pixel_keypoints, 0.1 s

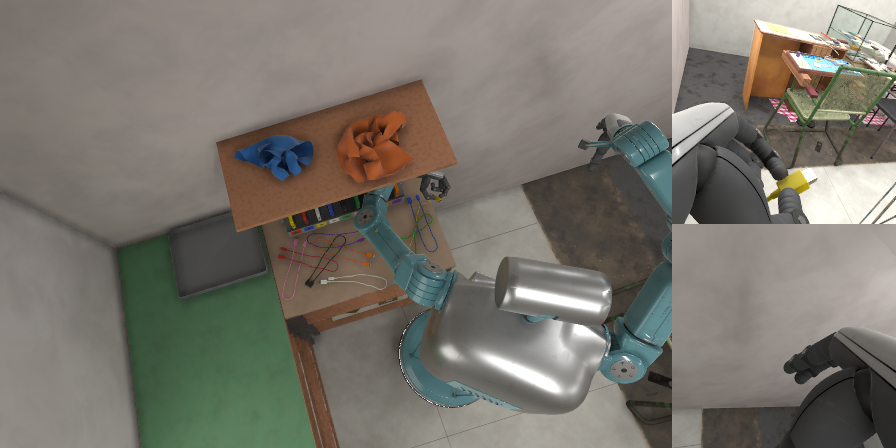R 633 -188 1066, 9 33 94, 39 -88 27, 96, tips 15 -12 123, 21 106 124, 4 106 125. L 356 -85 1543, 24 94 26, -95 28 -14, 4, tips 18 -34 106, 18 -60 108, 7 -45 63. Base. Camera 1653, -9 -33 -94

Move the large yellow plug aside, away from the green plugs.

R784342500 L594411499599461499602459499t501495498i501505498m500500500 B500500500
